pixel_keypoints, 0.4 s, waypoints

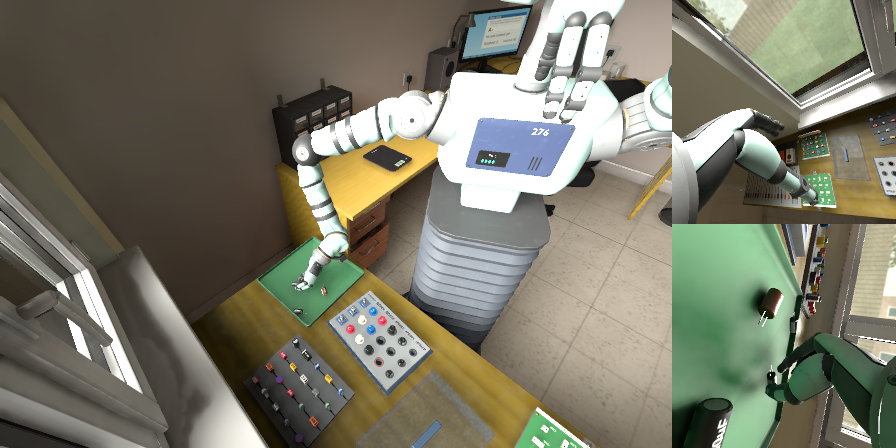R -124 198 1026, -66 43 62, -20 69 -69, 11, tips 13 22 104, 13 55 106, 5 37 62. L 223 -142 321, 5 71 70, 30 -68 67, 81, tips 13 10 103, 18 -89 104, 3 -90 105. Base. Camera 875, -5 -71 -70

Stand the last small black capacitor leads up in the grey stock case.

R484571504463585500462593508t500507500i501490500m500500499 L778102500 B500500500
